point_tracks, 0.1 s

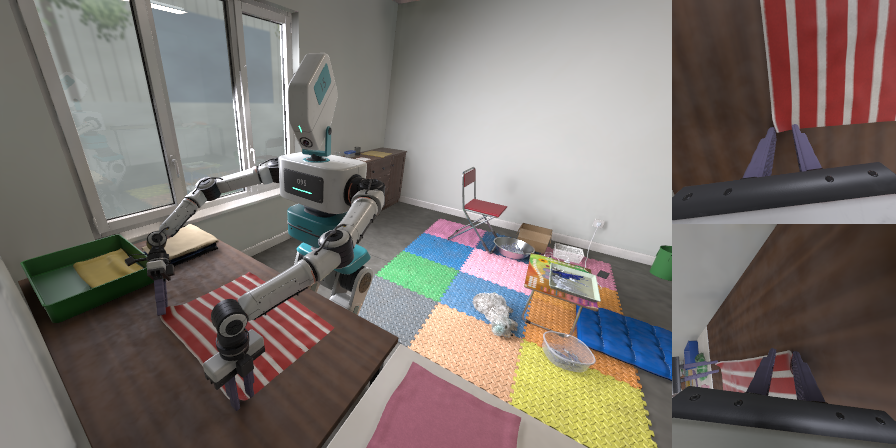R -592 301 957, 27 92 -29, -32 37 87, 30. L -234 433 700, -3 91 42, 61 -31 73, 30. Base. Camera 1478, 3 -91 -41
0: (158.9, 276.8, 0.992)
1: (160.1, 310.3, 0.935)
2: (163.4, 311.7, 0.978)
10: (235.9, 362.5, 0.650)
11: (249.8, 388.8, 0.718)
12: (232.7, 404.0, 0.682)
base: (0.000, 0.000, 0.000)

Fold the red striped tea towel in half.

0: (158.7, 275.5, 0.992)
1: (159.9, 308.9, 0.933)
2: (163.4, 310.5, 0.980)
10: (235.7, 361.1, 0.648)
11: (249.8, 387.5, 0.716)
12: (231.5, 403.6, 0.678)
